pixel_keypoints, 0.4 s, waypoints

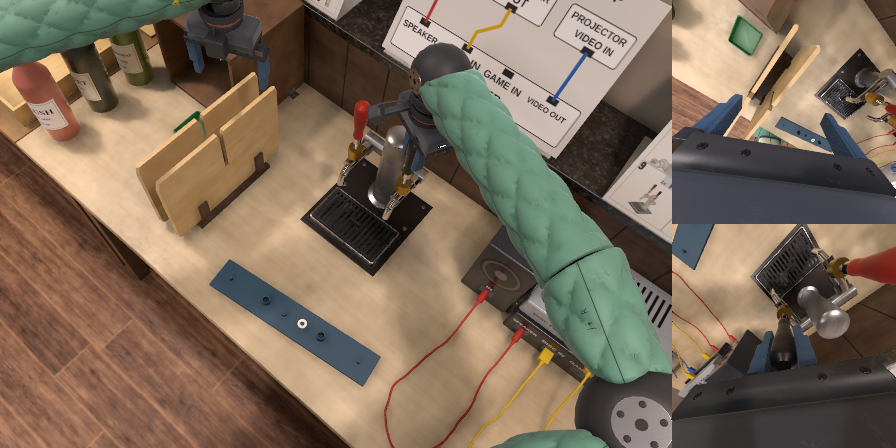R 138 -120 951, -6 45 89, -38 -83 40, 26. L -186 -269 946, -7 45 89, 96 27 -7, 110. Base. Camera 1073, 6 -45 -89

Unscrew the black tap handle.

R590335500580401509570396491 L387194499430287499361260500 B500499500
